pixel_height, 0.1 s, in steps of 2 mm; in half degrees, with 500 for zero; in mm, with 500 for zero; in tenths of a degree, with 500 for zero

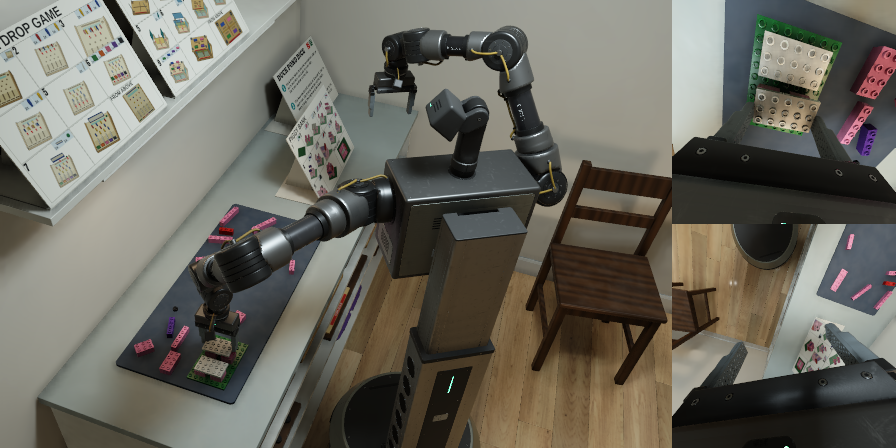R 225 968 1648, 0 100 0, -97 0 -22, 110. L -235 1401 1090, 0 100 0, -96 0 28, 79. Base. Camera 2266, 4 66 75, 100 -6 0

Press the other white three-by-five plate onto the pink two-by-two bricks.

R389110649 L219345429499504500490 B500500500
